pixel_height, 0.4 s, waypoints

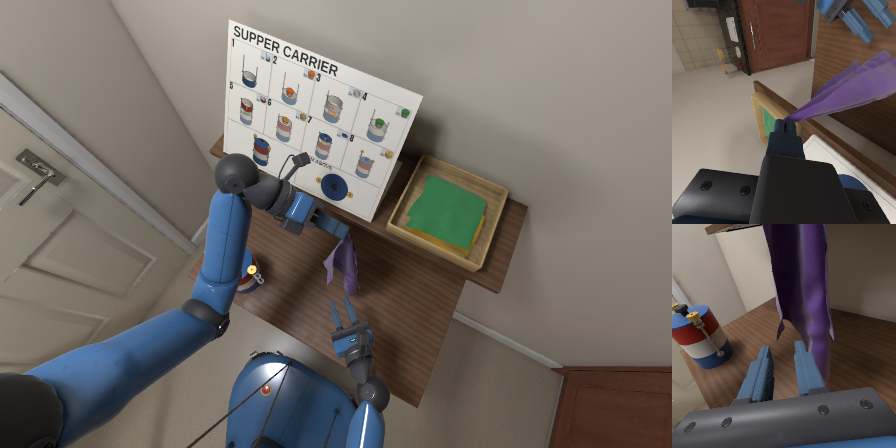R 25 865 146, -30 29 91, 95 0 32, 28. L 18 606 248, 80 56 -22, -42 78 46, 2. Base. Camera 1037, 2 92 40, 100 -2 0

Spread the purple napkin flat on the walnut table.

R333300169500509500500 L339229432500499500502 B500501500
